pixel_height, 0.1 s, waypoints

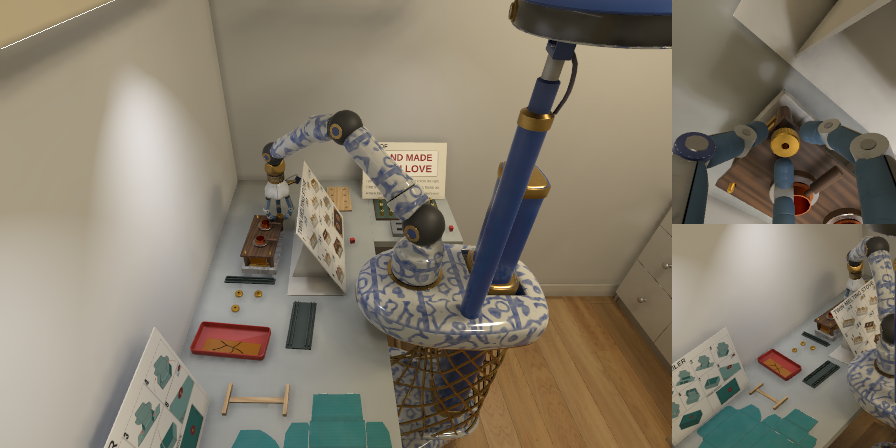R -197 891 1180, 0 100 -1, 17 -1 -99, 32, tips 0 -24 147, 21 12 147, -21 12 147. Base. Camera 993, 1 62 78, 100 -1 0

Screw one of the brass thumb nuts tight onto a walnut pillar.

R279214100500470500497t500503500i498499500m503499500 B500500500
